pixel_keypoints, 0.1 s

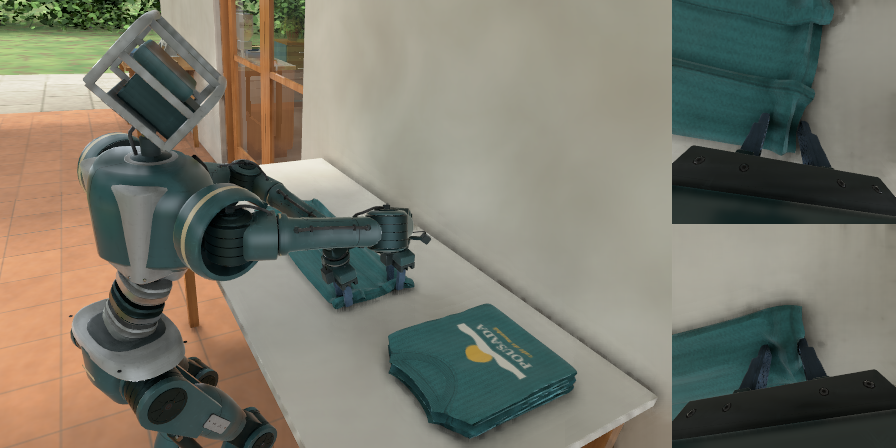R 171 166 1344, 2 86 51, 46 45 -77, 38. L 22 198 1259, 15 82 55, 48 43 -77, 40. Base. Camera 757, 6 -89 -45

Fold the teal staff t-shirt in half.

R560533501553578498562592503 L501557500511616502503600498 B500500500
